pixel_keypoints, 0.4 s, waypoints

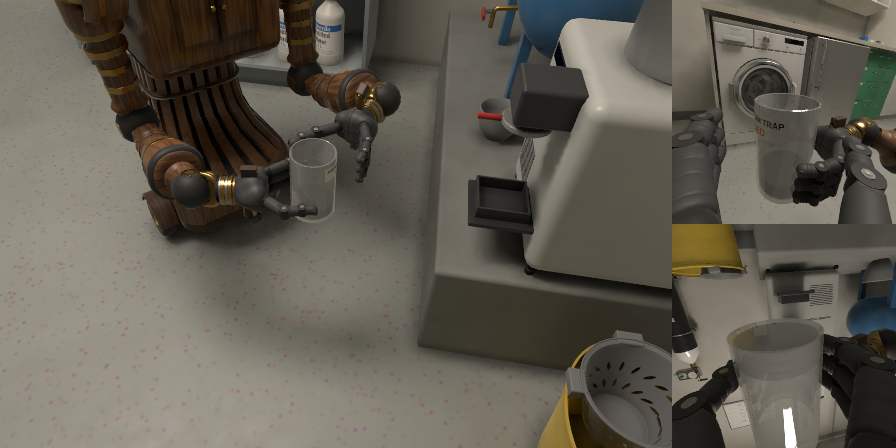R -50 -65 1036, 100 1 1, 0 -71 70, 80, tips 0 -54 145, 23 43 147, 0 44 147, -23 44 147. L -15 -136 1016, -51 60 -61, -86 -38 35, 126, tips 0 76 145, 23 -74 147, 0 -74 147, -23 -74 146. Camera 1166, 2 -70 -71

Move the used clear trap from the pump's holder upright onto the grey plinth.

R413448500473472505474428495t500539494i500478497m500477497r500477497 L512362477449391477514429475t500501500i500500500m500500500r500500500
